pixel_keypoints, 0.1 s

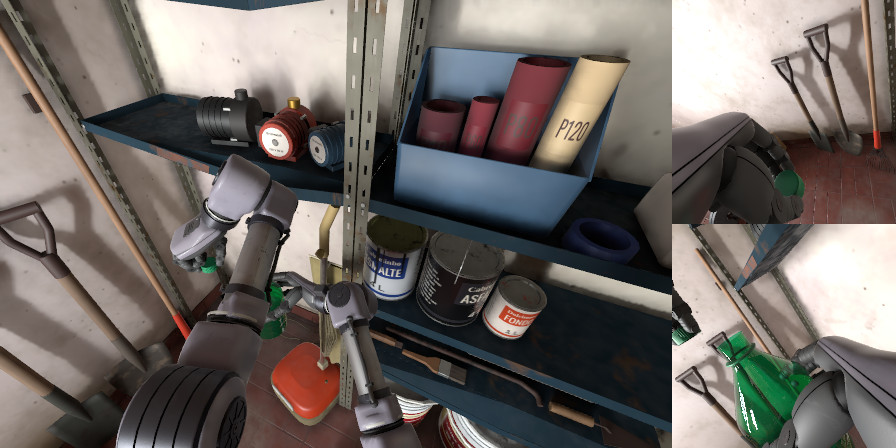R -166 179 680, -89 46 1, -31 -61 73, 77, tips 15 1 125, 25 92 125, 5 94 125, -15 93 121, -37 88 110. L -260 77 598, -1 72 69, 99 -11 13, 23, tips 15 -26 124, 22 -64 125, 5 -65 125, -12 -43 56, -28 -40 51. Base. Head -10 40. Camera 1518, 0 -76 -64

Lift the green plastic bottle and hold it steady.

R447571511407631511400591491t502536497i499481500m500489500r500494500l500500500 L352491500379554498365556501t502478493i499514495m500509497r500500500l500500500 B500500500
